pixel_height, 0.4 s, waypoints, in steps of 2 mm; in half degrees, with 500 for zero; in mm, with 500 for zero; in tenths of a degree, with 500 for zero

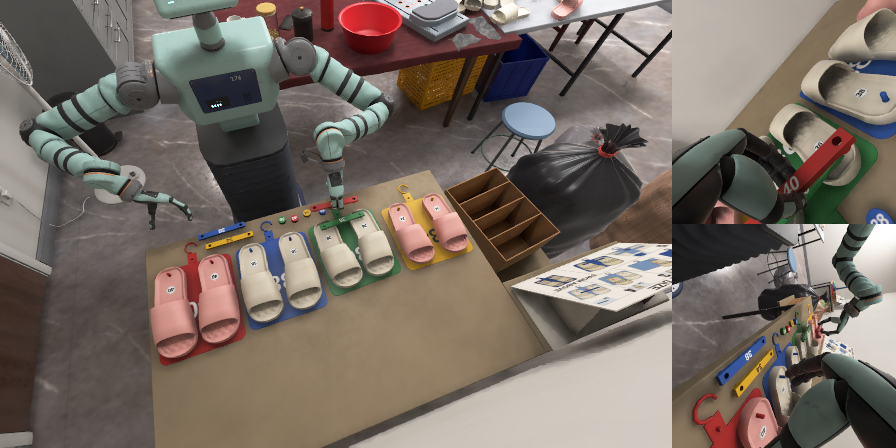R -479 789 466, 18 84 -51, 94 0 33, 81, tips 12 -13 102, 18 92 103, 4 92 104. L -3 813 547, 0 100 0, -29 0 96, 13, tips 13 -26 104, 18 -52 105, 3 -52 105. Base. Camera 1715, 0 86 50, 100 0 0

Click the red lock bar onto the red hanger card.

R170221463t500500500i500499500m500500500 L290221451500496502487t501487496i499508497m500504499 B500500500
